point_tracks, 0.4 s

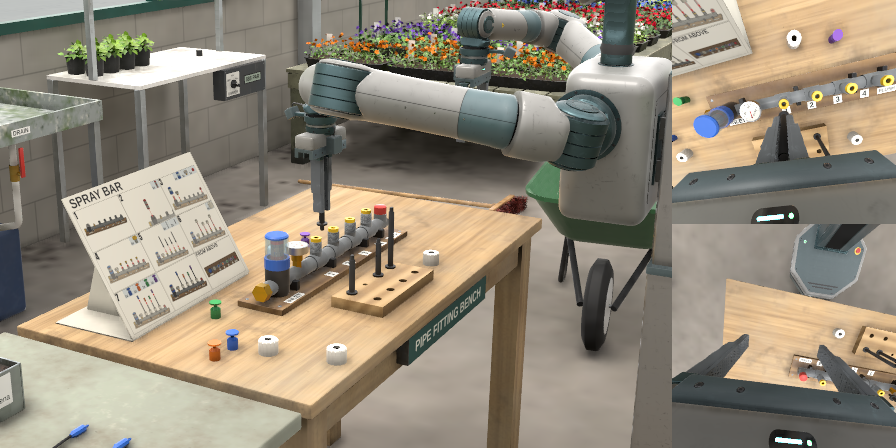R 327 -224 2555, 0 95 31, -44 28 -86, 128. L -31 -40 2302, 1 95 30, 55 -26 79, 11. Base. Camera 842, 0 -95 -31
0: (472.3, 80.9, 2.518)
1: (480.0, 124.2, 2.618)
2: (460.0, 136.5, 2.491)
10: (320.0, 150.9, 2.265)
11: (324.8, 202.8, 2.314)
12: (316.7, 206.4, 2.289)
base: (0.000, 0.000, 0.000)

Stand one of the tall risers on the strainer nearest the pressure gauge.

0: (472.6, 80.9, 2.518)
1: (480.3, 124.3, 2.618)
2: (460.2, 136.5, 2.491)
10: (315.0, 152.7, 2.278)
11: (317.7, 204.8, 2.323)
12: (312.5, 207.1, 2.307)
